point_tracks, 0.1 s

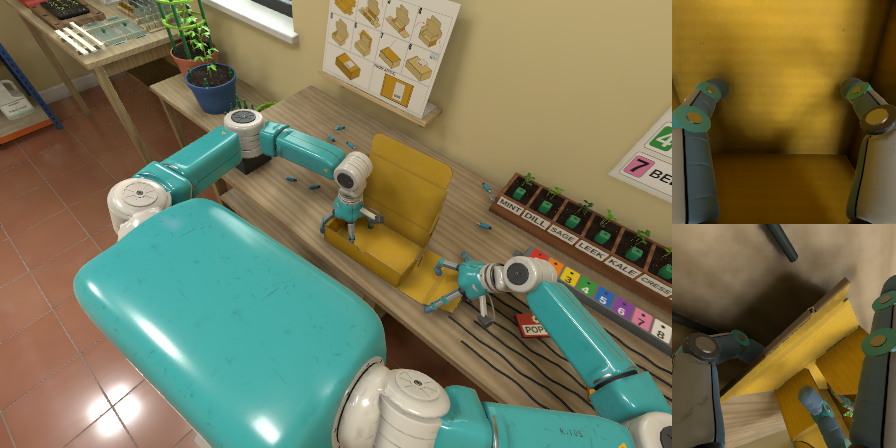R 261 140 793, -47 21 86, -63 -76 -16, 40, tips 0 -27 112, 93 0 111, 0 26 111, -96 0 108. L 30 10 902, -4 60 80, 13 80 -59, 119, tips 0 66 123, 66 0 124, 0 -66 123, -66 0 123. Base. Camera 733, 3 -61 -79
0: (485.1, 277.5, 0.690)
1: (449.5, 289.5, 0.798)
2: (435.2, 271.4, 0.788)
3: (0.000, -0.027, 0.112)
4: (0.093, 0.000, 0.111)
5: (0.000, 0.026, 0.111)
6: (-0.096, 0.000, 0.108)
10: (349.2, 198.1, 0.806)
11: (350.1, 248.0, 0.861)
12: (342.3, 207.4, 0.943)
13: (0.000, 0.066, 0.123)
14: (0.066, 0.000, 0.124)
15: (0.000, -0.066, 0.123)
16: (-0.066, 0.000, 0.123)
base: (0.000, 0.000, 0.000)

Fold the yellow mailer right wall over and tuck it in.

0: (481.3, 269.6, 0.684)
1: (446.7, 283.6, 0.791)
2: (431.9, 265.1, 0.783)
4: (0.096, 0.000, 0.108)
5: (0.000, 0.027, 0.111)
6: (-0.097, 0.000, 0.109)
10: (350.4, 200.9, 0.811)
11: (349.8, 249.8, 0.868)
12: (342.1, 209.5, 0.948)
13: (0.000, 0.064, 0.123)
14: (0.065, 0.000, 0.124)
